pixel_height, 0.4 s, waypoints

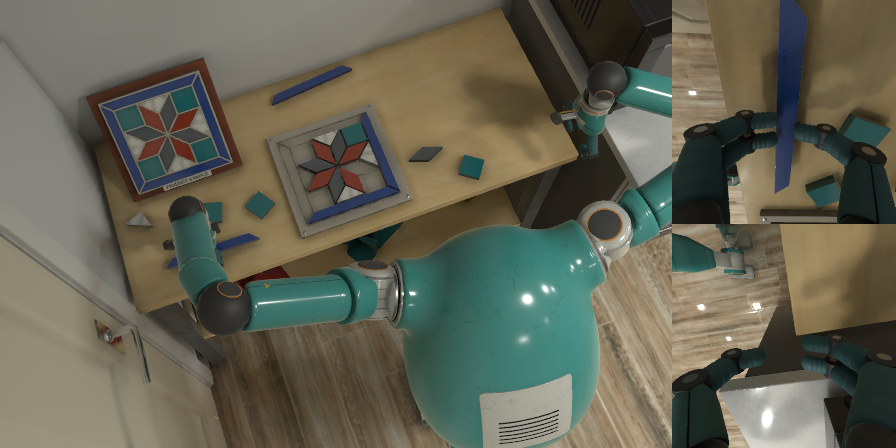R 433 1500 767, 0 100 -1, -21 1 98, 35, tips 0 -27 129, 12 25 131, -12 25 131. L -388 1626 572, 0 100 1, -32 -1 95, 14, tips 0 18 129, 12 -14 130, -12 -14 130. Base. Camera 1649, -6 93 36, 100 6 0

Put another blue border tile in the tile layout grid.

R577139149500500500499t500500501i500500500m500500500 L226233060500534500486t500497498i500502499m500502499 B500500500
